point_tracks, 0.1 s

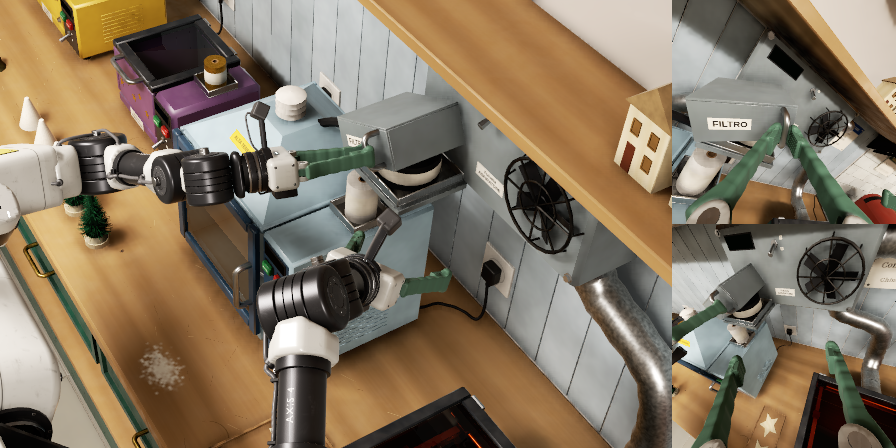R 90 54 1554, 40 -13 91, 86 38 -33, 124. L 45 -108 1714, 96 -16 23, 27 28 -92, 9. Camera 1650, 4 -71 -70
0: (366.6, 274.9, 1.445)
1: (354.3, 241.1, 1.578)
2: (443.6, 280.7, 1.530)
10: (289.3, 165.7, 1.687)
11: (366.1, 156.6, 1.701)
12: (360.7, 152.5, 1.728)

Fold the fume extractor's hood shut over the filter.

0: (366.4, 274.5, 1.446)
1: (354.1, 240.8, 1.578)
2: (443.4, 280.3, 1.531)
10: (292.7, 176.3, 1.688)
11: (368.4, 170.3, 1.711)
12: (364.4, 165.4, 1.728)
